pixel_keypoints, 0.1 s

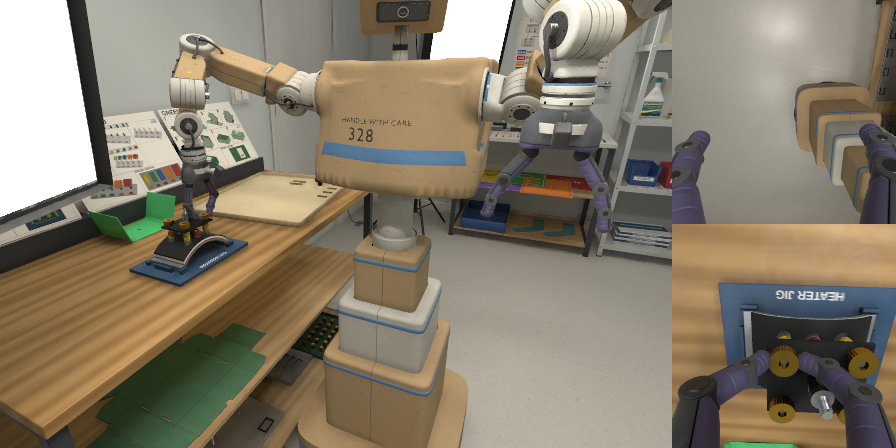R -355 -27 1034, 2 92 39, -45 35 -82, 20, tips 0 -19 146, 0 18 146. L 294 -13 548, 2 92 38, -90 -15 41, 126, tips 0 75 146, 0 -74 147. Base. Camera 485, -2 -93 -38

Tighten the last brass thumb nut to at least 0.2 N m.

R360419500370481496365486504t500499500i500501500 L722357500650475500765496500 B500500500
